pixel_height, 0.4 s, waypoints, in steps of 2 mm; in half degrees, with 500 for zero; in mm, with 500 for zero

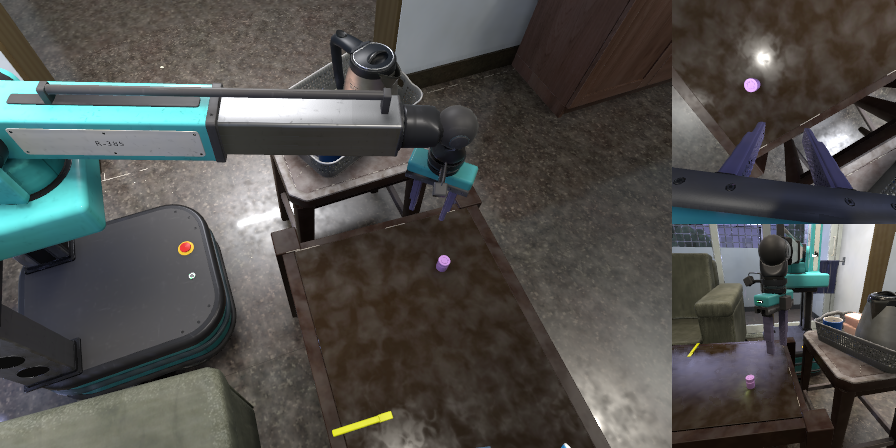R 207 819 531, 0 100 2, -91 -1 41, 58. Camera 1432, 0 86 51, 100 0 0

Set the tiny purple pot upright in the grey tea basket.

R447254273497491501500
